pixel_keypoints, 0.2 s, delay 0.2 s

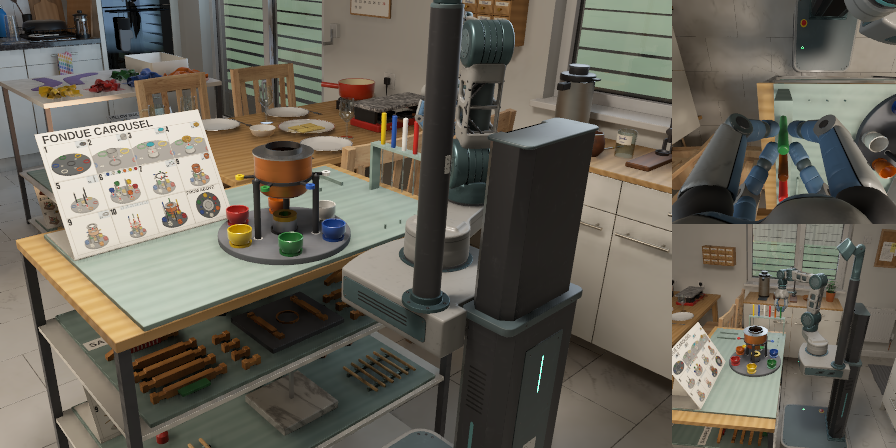R 273 -236 1716, -1 92 38, -100 -4 6, 24, tips 0 -21 157, 20 0 158, 0 22 157, -21 0 157. Base. Camera 673, 1 -92 -39

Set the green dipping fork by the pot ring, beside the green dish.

R605299501607367501596366500t500508500i491500499m500492500r508500500 B500500500
